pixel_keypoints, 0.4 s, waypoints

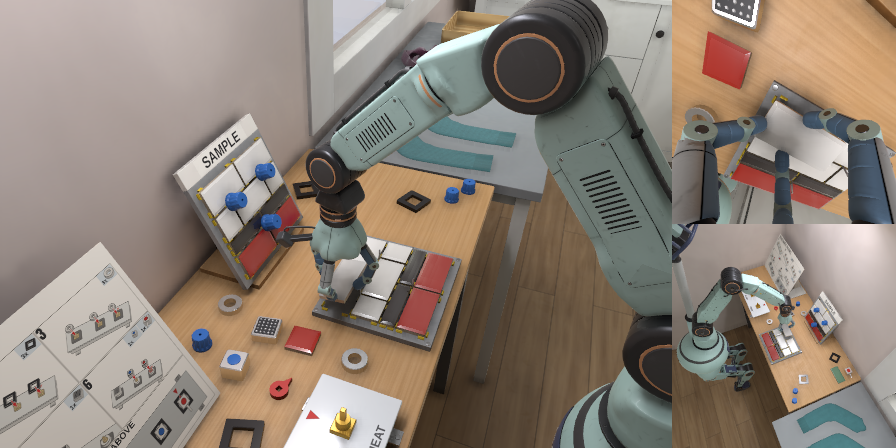R 5 109 969, 1 80 60, 38 -56 74, 47, tips 0 -30 140, 30 15 142, -29 14 142. Base. Camera 732, -1 -79 -61

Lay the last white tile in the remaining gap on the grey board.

R500520518498615516508588506t500500500i492498498m507499498 B500500500
